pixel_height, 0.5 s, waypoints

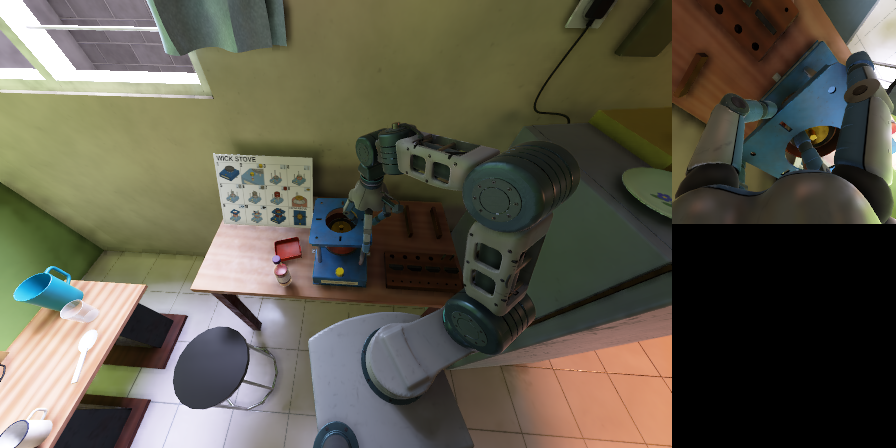R 93 567 452, 1 100 0, -100 1 7, 35, tips 0 -26 157, 104 0 153, 0 28 158, -104 0 152. Base. Head -11 52. Camera 772, 0 79 61, 100 0 0

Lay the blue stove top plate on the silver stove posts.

R364220203500500502485t500510496i495500503m500480491r507500503 B500500500 E501500
